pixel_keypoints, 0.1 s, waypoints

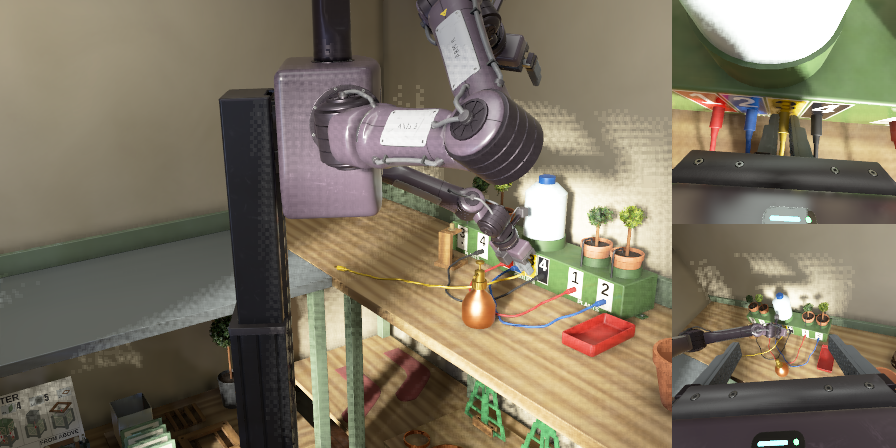R 304 -272 1213, 44 22 87, 84 24 -49, 110. L 518 123 1821, 55 63 55, 51 26 -82, 12. Base. Camera 758, -4 -95 -32

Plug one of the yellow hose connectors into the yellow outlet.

R649230499632268499700282499 L669525499694570495680562502 B499499500
